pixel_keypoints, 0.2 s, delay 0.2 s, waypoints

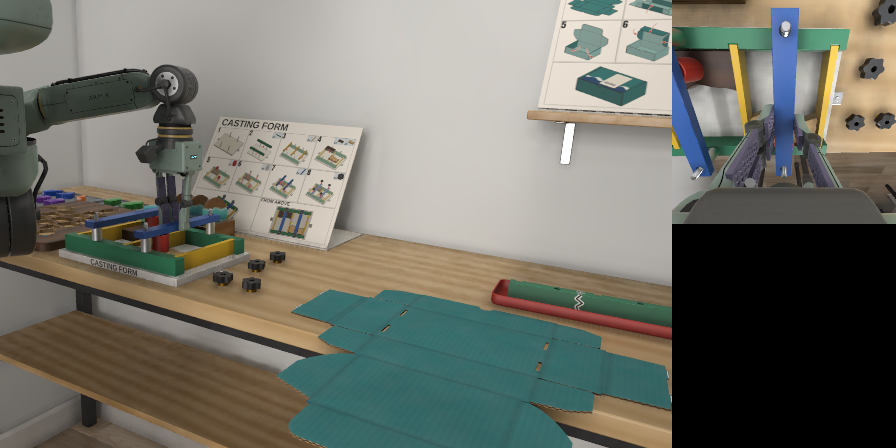R -299 -8 1037, -4 98 20, 89 13 -44, 23. Base. Camera 1173, 6 -97 -22

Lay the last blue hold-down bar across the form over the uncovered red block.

R341398500337492495346494505 B500501500
